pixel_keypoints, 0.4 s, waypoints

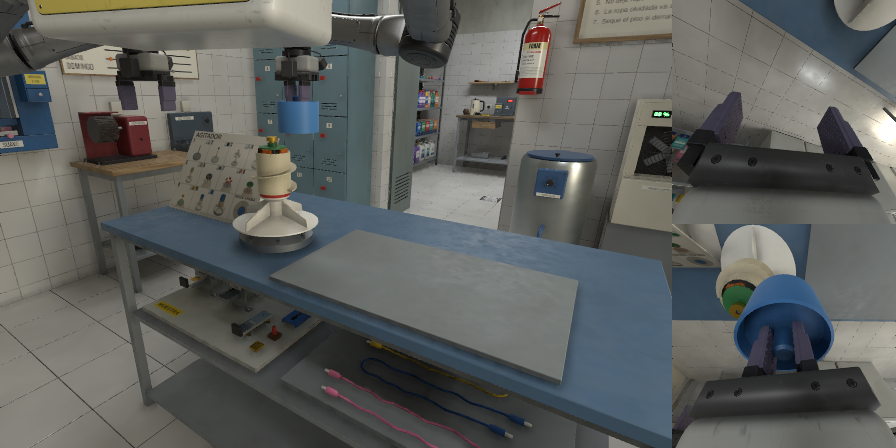R -95 -302 944, -1 95 33, 92 13 -37, 23. L -418 -266 847, -1 95 33, 96 10 -27, 94. Base. Camera 404, 1 -95 -33

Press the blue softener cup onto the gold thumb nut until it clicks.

R434243534430319535441320531 L305233500334322500293321500 B500500500
